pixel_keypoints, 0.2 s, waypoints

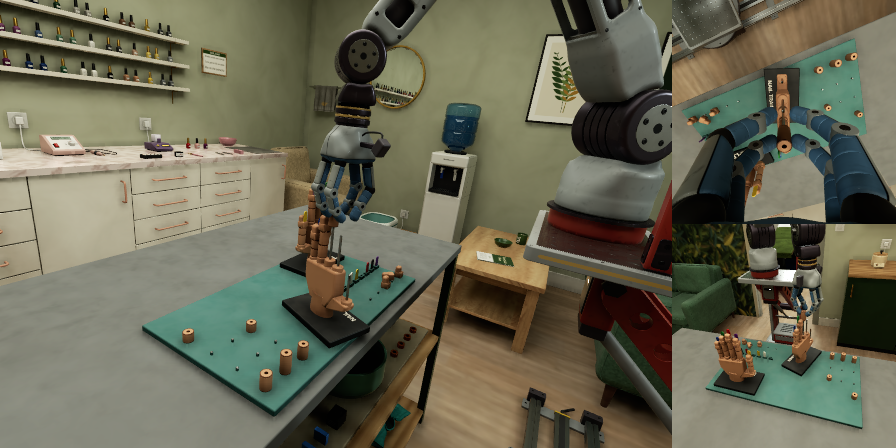R 10 -23 641, -11 95 28, -78 9 -61, 13, tips 18 -14 147, 18 14 147, -18 15 147, -18 -15 147. Camera 412, 9 -95 -30

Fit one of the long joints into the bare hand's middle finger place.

R511396513511495513495497509t500500500i500500500m500494498r500506498
